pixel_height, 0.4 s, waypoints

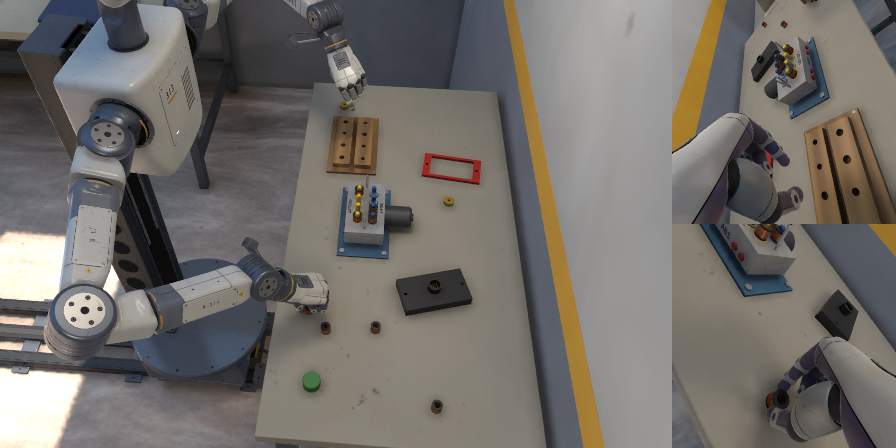R -58 1123 691, 0 100 1, 90 0 43, 7, tips 15 31 125, 15 64 126, 6 44 74, -10 40 66, -21 39 60. L 37 994 1228, 25 97 7, -27 0 96, 14, tips 15 -26 124, 15 -67 126, 6 -43 74, -10 -41 66, -21 -39 59. Base. Camera 1144, 0 77 63, 100 0 0

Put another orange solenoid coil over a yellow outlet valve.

R311293039499500500493t501513496i502488496m500500495r500500496l501500495 L349101150500500500501t500500500i501500500m500500500r500500500l500500500 B499500500
